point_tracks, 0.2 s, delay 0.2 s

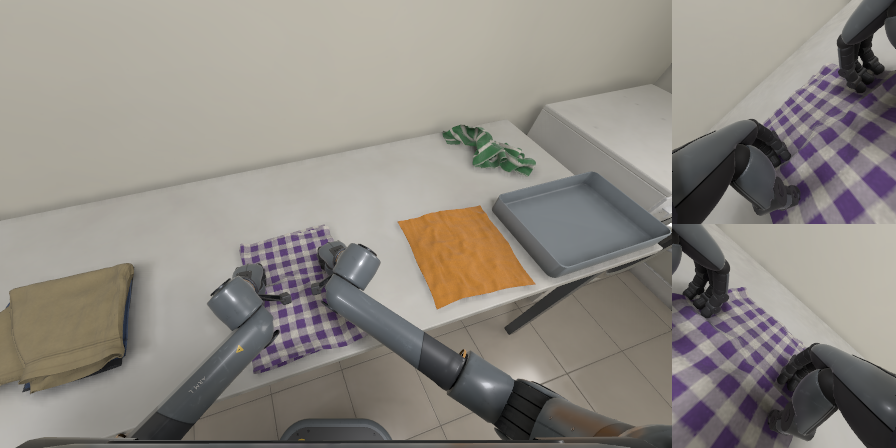R -15 128 775, -1 62 79, -39 -73 56, 37, tips 17 21 123, 26 74 125, 6 75 124, -15 71 121. L -191 173 739, -1 62 79, 22 77 -60, 36, tips 17 -21 124, 26 -73 125, 6 -75 124, -15 -71 121. Base. Head 0 52. Camera 1504, 0 -62 -78
0: (328.8, 246.3, 0.680)
1: (333.5, 280.3, 0.759)
2: (325.3, 262.8, 0.791)
3: (0.017, 0.021, 0.123)
4: (0.026, 0.074, 0.125)
5: (0.006, 0.075, 0.124)
6: (-0.015, 0.071, 0.121)
10: (249.0, 268.1, 0.645)
11: (260.1, 301.9, 0.722)
12: (258.6, 281.6, 0.756)
13: (0.017, -0.021, 0.124)
14: (0.026, -0.073, 0.125)
15: (0.006, -0.075, 0.124)
16: (-0.015, -0.071, 0.121)
base: (0.000, 0.000, 0.000)
head: (-0.001, 0.902)

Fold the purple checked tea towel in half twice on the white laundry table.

0: (329.3, 247.7, 0.686)
1: (332.2, 277.4, 0.771)
2: (327.8, 268.0, 0.788)
3: (0.019, 0.039, 0.120)
4: (0.025, 0.062, 0.123)
5: (0.006, 0.068, 0.124)
6: (-0.014, 0.068, 0.121)
10: (249.1, 268.8, 0.648)
11: (259.7, 298.4, 0.732)
12: (258.8, 286.3, 0.752)
13: (0.018, -0.036, 0.121)
14: (0.025, -0.064, 0.123)
15: (0.006, -0.069, 0.123)
16: (-0.015, -0.067, 0.121)
head: (-0.003, 0.902)
